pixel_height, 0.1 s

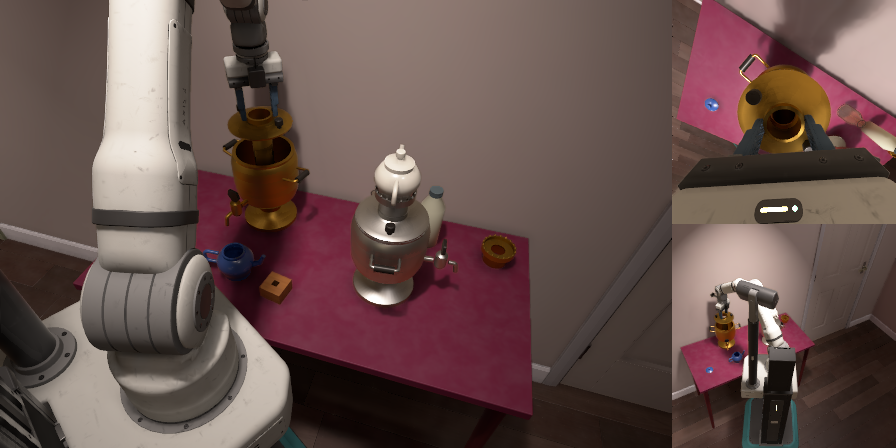R -163 479 861, 0 100 0, 95 0 30, 58. Base. Camera 785, 1 69 73, 100 -1 0

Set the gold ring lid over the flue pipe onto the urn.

R258113303500500500491 B500500500
